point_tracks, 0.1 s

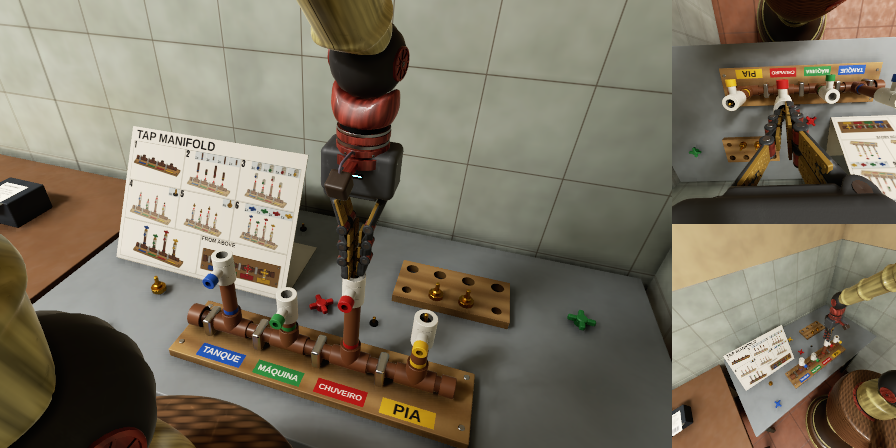R 28 53 613, -2 83 56, -95 -19 25, 4. Base. Camera 638, 2 -82 -57
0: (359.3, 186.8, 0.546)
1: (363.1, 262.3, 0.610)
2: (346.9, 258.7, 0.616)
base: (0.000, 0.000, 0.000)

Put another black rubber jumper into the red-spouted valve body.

0: (359.4, 187.3, 0.545)
1: (369.0, 264.1, 0.608)
2: (341.3, 257.8, 0.618)
